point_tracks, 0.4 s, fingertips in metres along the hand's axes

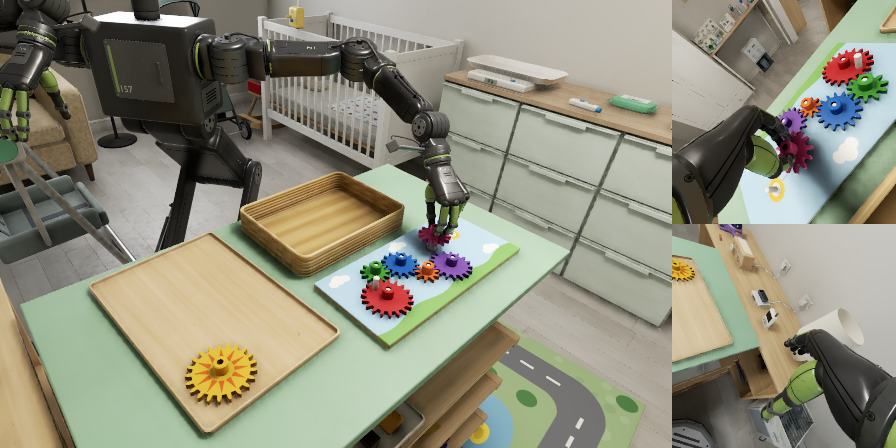R -552 -189 819, -5 83 55, -18 53 -83, 96, tips 15 -12 123, 21 106 124, 4 106 125, -13 107 122, -28 104 102. L 224 7 969, -4 85 52, -37 -50 78, 15, tips 14 -30 124, 23 -61 125, 5 -60 125, -10 -43 56, -22 -42 51. Camera 605, 5 -83 -55
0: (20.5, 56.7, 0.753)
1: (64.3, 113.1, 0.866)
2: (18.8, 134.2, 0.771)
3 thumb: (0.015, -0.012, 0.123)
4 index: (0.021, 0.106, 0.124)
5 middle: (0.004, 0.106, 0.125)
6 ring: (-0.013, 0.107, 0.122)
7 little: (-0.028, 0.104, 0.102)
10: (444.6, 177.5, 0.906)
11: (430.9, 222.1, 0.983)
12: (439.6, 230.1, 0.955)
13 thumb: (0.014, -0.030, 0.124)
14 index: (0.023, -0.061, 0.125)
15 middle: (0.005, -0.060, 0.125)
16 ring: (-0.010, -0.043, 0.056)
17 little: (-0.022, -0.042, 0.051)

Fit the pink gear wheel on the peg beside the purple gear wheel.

0: (20.7, 56.7, 0.753)
1: (64.5, 113.1, 0.866)
2: (19.0, 134.3, 0.771)
10: (443.9, 181.8, 0.912)
11: (432.0, 227.6, 0.982)
12: (437.0, 232.3, 0.966)
13 thumb: (0.015, -0.051, 0.117)
14 index: (0.021, -0.050, 0.121)
15 middle: (0.005, -0.050, 0.121)
16 ring: (-0.011, -0.043, 0.056)
